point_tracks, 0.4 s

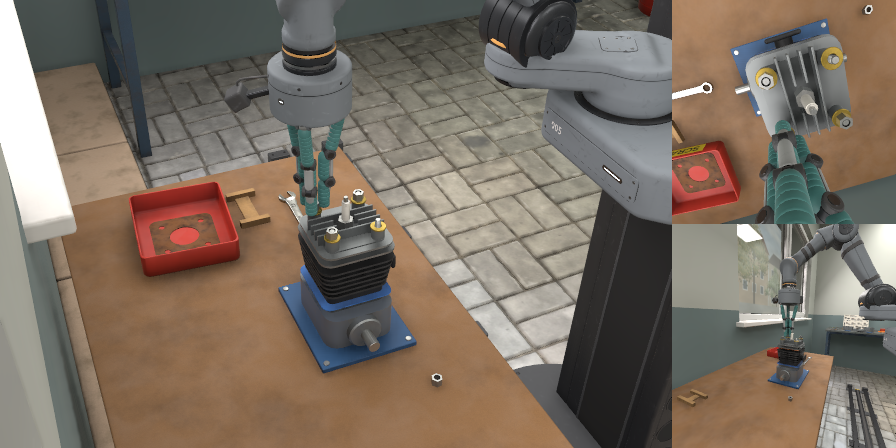R -29 -32 1125, 1 79 61, 75 40 -53, 12. Base. Camera 852, 0 -80 -61
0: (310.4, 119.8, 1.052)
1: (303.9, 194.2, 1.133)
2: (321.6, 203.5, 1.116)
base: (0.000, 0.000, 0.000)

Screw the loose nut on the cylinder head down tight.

0: (310.3, 119.0, 1.051)
1: (299.7, 191.4, 1.137)
2: (325.8, 205.0, 1.112)
